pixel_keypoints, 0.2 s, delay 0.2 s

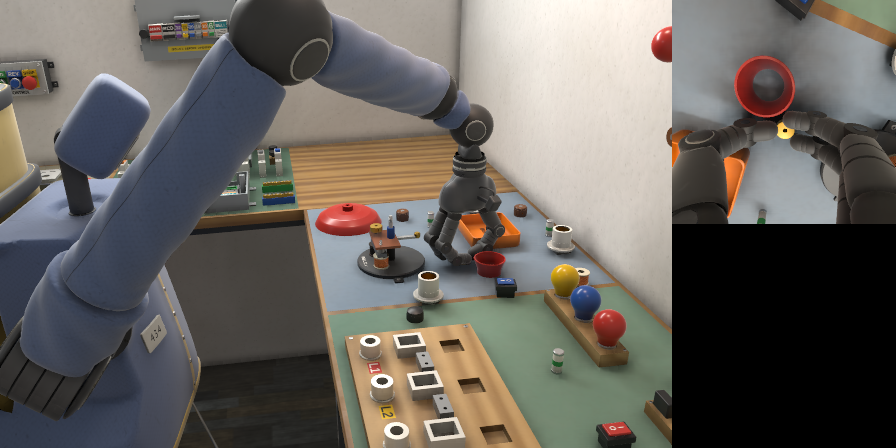R 249 68 1218, 4 92 39, -93 18 -33, 9, tips 0 -19 158, 15 8 158, -15 18 160. Base. Camera 571, -4 -92 -40

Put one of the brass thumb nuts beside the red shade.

R631453494639536497617543491t500492500i500519501m500507500 B500500500
